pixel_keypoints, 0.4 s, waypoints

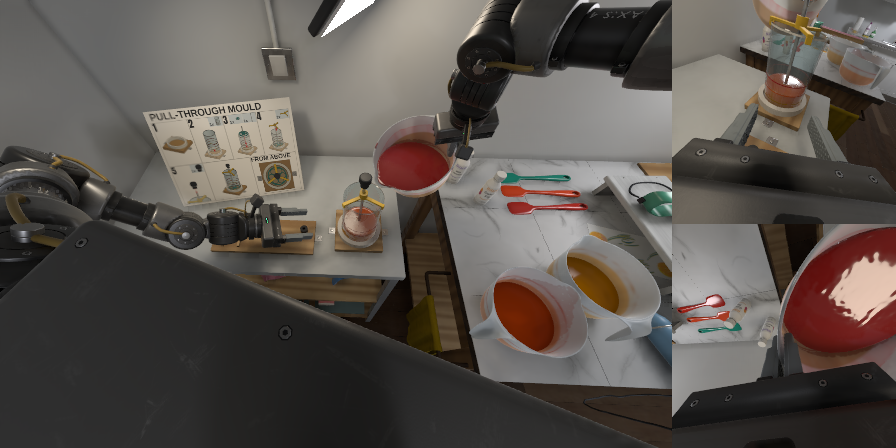R 285 -179 592, 24 25 94, -97 7 23, 4. L -86 -1 684, 92 -4 39, 25 83 -49, 70. Base. Head 21 59. Camera 701, 0 -51 -86

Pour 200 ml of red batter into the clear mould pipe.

R628338475619385482611387480 L424501499472519499466479499 B500500500 E500499
